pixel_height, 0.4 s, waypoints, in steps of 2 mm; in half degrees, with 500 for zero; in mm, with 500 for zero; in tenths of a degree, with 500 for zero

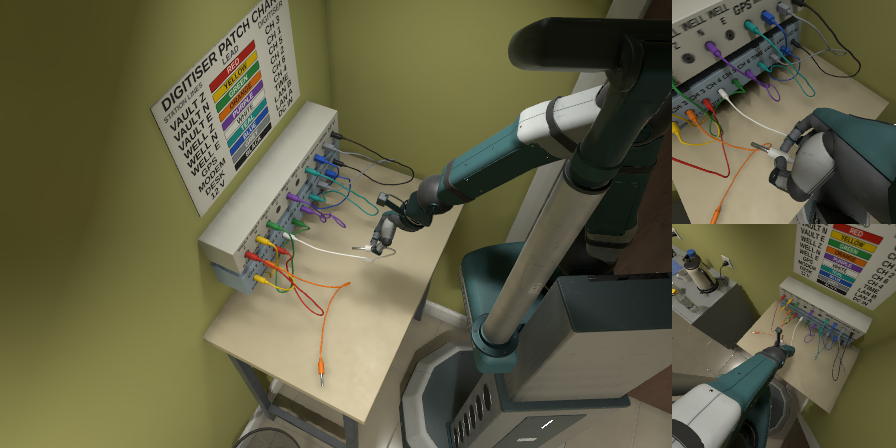R 44 947 582, -52 72 -46, 2 55 83, 2, tips 18 34 107, 19 56 109, 7 45 62. Base. Camera 2004, -3 82 57, 100 4 0

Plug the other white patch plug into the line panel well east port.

R345205548487546503498t503518490i503483488m500500500 B500500500
